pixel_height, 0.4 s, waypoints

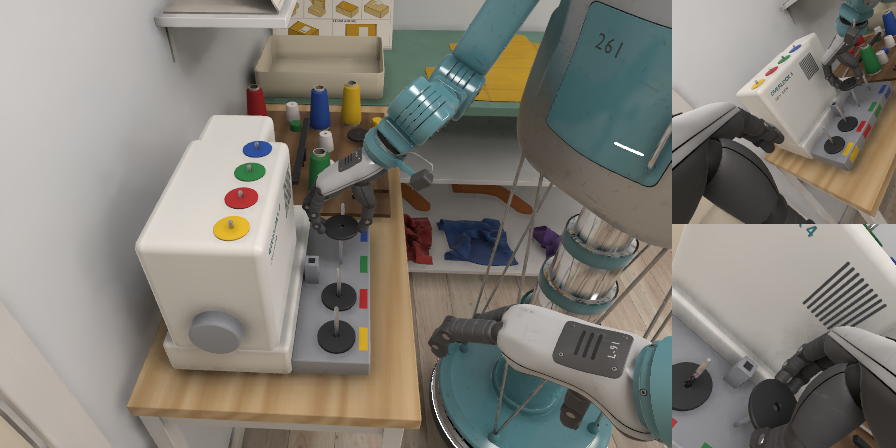R 6 493 552, 0 100 1, -100 0 5, 49, tips 15 15 124, 21 78 125, 4 79 125. L 148 369 214, -8 96 26, 82 21 -53, 96, tips 15 12 123, 21 -106 124, 4 -106 125. Base. Camera 624, 0 66 75, 100 0 0

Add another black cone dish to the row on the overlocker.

R340233112500500500485t501520497i499487498m500492498 L507375254
